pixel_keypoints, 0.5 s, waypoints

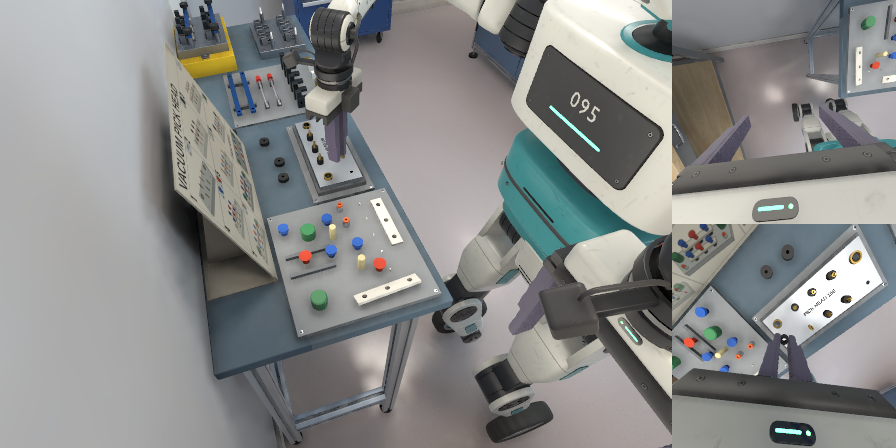R 3 -153 851, 4 63 78, 53 -67 52, 14. L 219 157 381, 4 62 78, -30 -74 60, 128. Base. Camera 653, -4 -62 -78

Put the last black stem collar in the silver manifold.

R505305561504381557509369554 L795669501682642500783865500 B500500500
